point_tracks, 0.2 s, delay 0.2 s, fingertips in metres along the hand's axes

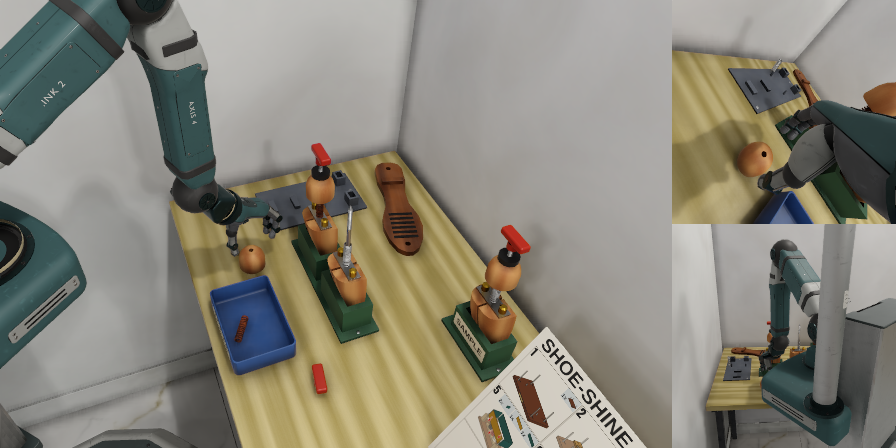R -173 33 1171, -3 72 69, 73 -46 51, 70, tips 15 4 125, 22 89 125, 4 90 125. Base. Camera 1687, 4 -72 -69
0: (246.8, 194.9, 1.088)
1: (233.0, 249.4, 1.148)
2: (268.4, 228.7, 1.194)
3 thumb: (0.015, 0.004, 0.125)
4 index: (0.022, 0.089, 0.125)
5 middle: (0.004, 0.090, 0.125)
base: (0.000, 0.000, 0.000)

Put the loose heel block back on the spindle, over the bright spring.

0: (245.6, 205.3, 1.114)
1: (232.4, 258.2, 1.174)
2: (266.5, 237.2, 1.221)
4 index: (0.021, 0.089, 0.125)
